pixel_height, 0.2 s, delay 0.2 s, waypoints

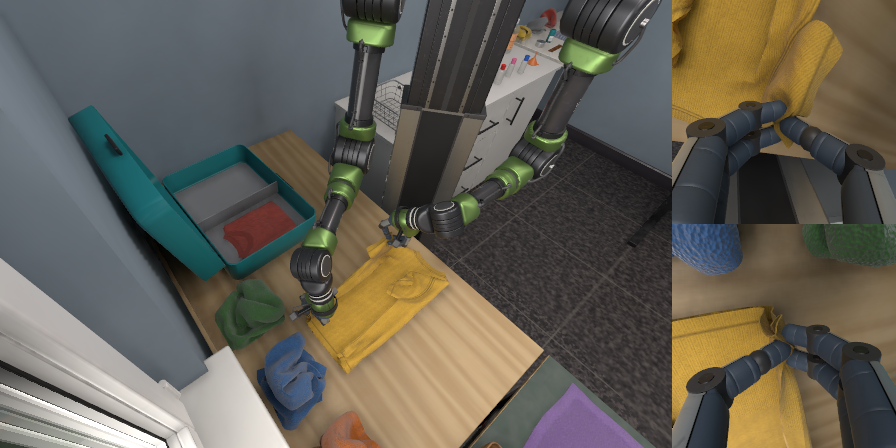R -33 893 431, -19 95 25, -59 -31 74, 0, tips 0 -3 140, 12 7 144, -12 7 144. L 193 836 645, -19 95 24, -84 -29 46, 0, tips 0 5 140, 12 -6 144, -12 -7 144. Base. Camera 942, 3 77 64, 100 -3 0

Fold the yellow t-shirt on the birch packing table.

R315313047513500510500t500520488i500480490m500479489 L400248099507501506500t500480488i500517491m500517491 B500500500
